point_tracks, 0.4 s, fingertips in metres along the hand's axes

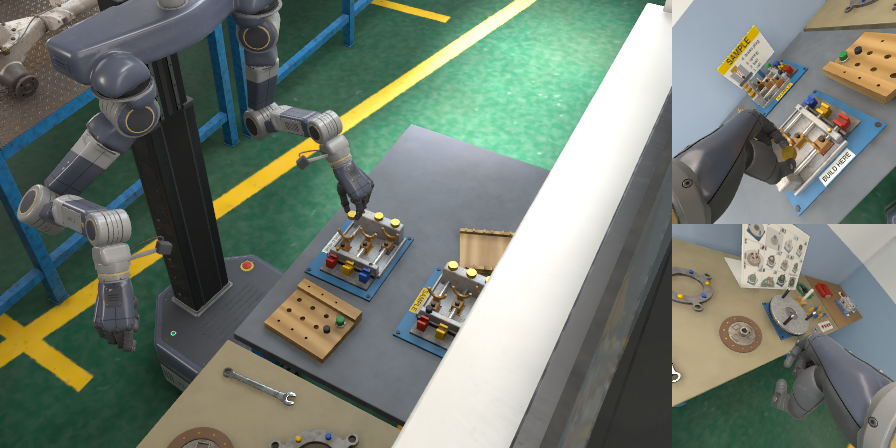R -407 231 1380, 2 70 71, 9 71 -70, 10, tips 18 29 106, 18 65 108, 6 43 74, -10 40 66, -21 39 59. L 43 -29 1778, 2 71 71, -68 -51 53, 10, tips 15 -29 124, 15 -62 126, 7 -45 63, -10 -43 56, -22 -42 51. Base. Camera 1358, -2 -70 -71
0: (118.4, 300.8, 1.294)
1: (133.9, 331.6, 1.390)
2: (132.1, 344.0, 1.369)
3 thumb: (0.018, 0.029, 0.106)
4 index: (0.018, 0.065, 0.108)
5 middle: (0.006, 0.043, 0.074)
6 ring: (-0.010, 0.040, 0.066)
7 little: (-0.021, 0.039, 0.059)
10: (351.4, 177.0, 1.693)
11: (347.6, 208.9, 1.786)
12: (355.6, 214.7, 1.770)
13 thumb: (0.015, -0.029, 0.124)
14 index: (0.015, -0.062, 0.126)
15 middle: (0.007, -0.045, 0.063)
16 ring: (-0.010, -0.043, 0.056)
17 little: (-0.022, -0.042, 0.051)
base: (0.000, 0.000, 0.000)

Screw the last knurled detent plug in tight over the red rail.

0: (118.5, 300.7, 1.294)
1: (134.0, 331.5, 1.390)
2: (132.2, 344.0, 1.369)
5 middle: (0.006, 0.043, 0.073)
10: (362.3, 168.8, 1.731)
11: (359.1, 201.4, 1.821)
12: (364.7, 204.9, 1.812)
13 thumb: (0.016, -0.042, 0.120)
14 index: (0.017, -0.049, 0.121)
17 little: (-0.021, -0.042, 0.051)
